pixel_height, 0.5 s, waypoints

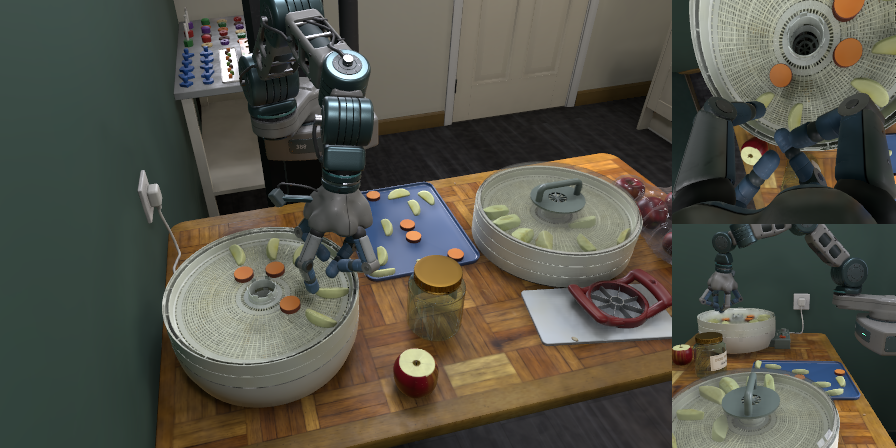R -35 595 650, -13 98 -17, 66 21 72, 23, tips 0 -45 158, 21 0 125, 0 -4 147, -21 0 125. Base. Camera 772, -3 60 80, 100 5 0

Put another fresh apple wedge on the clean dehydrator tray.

R357228171508569492501t500499500i500500500m500500500r500500500 B500500500
